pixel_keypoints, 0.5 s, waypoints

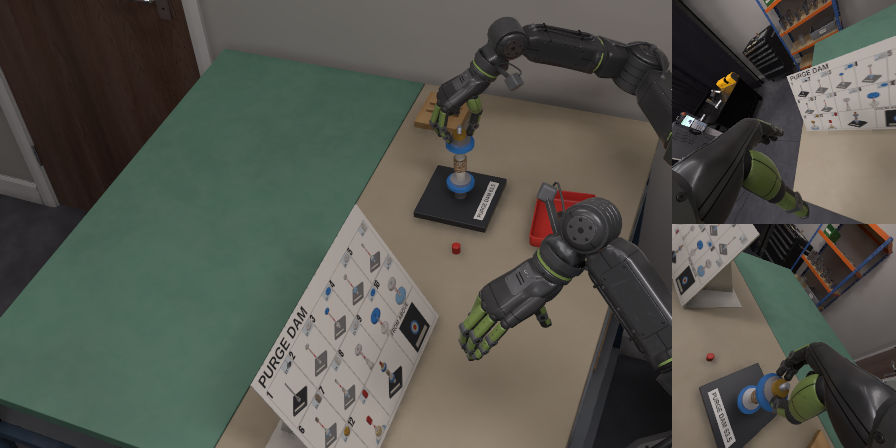R 250 -186 1946, 11 70 70, -98 20 -5, 30, tips 15 24 124, 24 69 126, 6 70 125, -10 40 65, -22 39 58. L 244 152 1369, 11 70 70, 97 -22 8, 96, tips 15 12 123, 21 -106 124, 4 -106 125, -13 -107 122, -28 -104 102. Base. Camera 1459, -10 -70 -70

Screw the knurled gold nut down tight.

R620292501623353507618373494t500500500i500500500m500499500r500500501l500500501 L670573500 B500500500
